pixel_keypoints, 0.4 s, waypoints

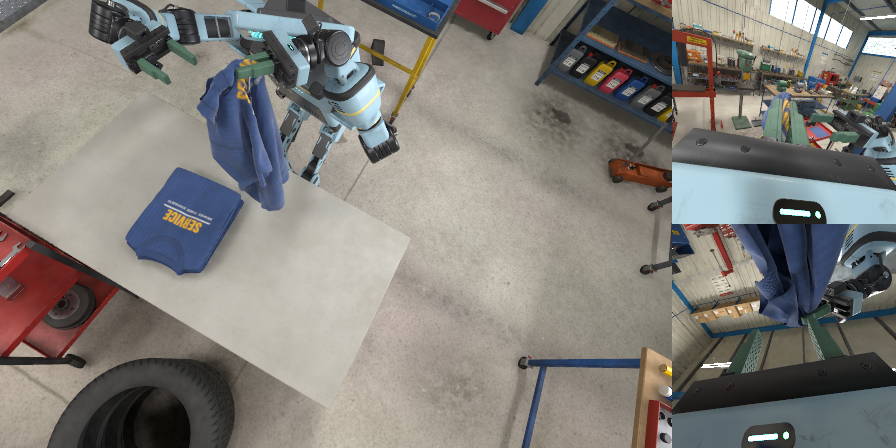R -329 -325 693, 81 55 -19, 58 -72 39, 63. L -182 -296 637, -82 41 -40, -52 -82 24, 7. Base. Camera 2043, 15 -38 -91

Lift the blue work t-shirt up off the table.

R307212523328266521359237520 L459249500400259501409278499
